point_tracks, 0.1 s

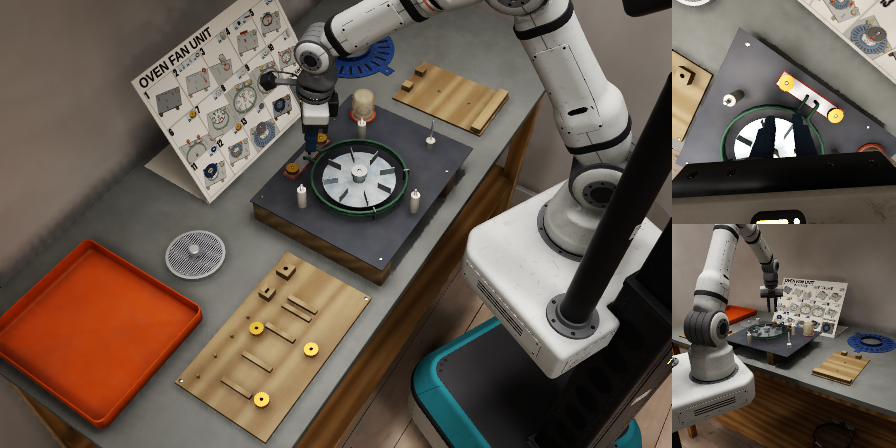R -50 -164 1404, -9 62 78, -9 -78 62, 20. Base. Camera 1170, 0 -61 -79
0: (313.6, 93.3, 1.311)
1: (310.1, 147.0, 1.392)
2: (308.8, 132.6, 1.416)
base: (0.000, 0.000, 0.000)

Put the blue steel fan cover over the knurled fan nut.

0: (318.9, 75.7, 1.352)
1: (316.1, 128.8, 1.434)
2: (314.7, 115.0, 1.458)
base: (0.000, 0.000, 0.001)
